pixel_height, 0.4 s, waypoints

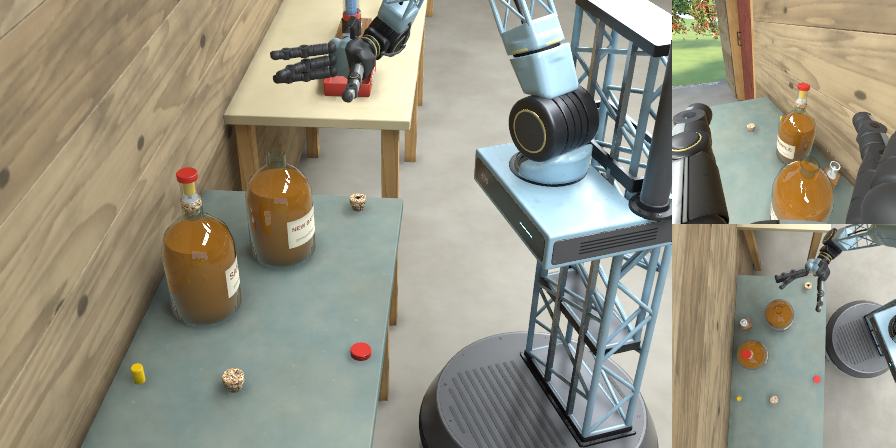R -71 814 1727, -61 7 -79, -79 -3 61, 152, tips 0 -93 176, 30 124 158, 0 90 178, -30 124 158. Camera 1254, -2 57 82, 100 3 0

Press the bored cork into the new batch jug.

R316085431502503499497t500507500i500501499m500493500r500501499
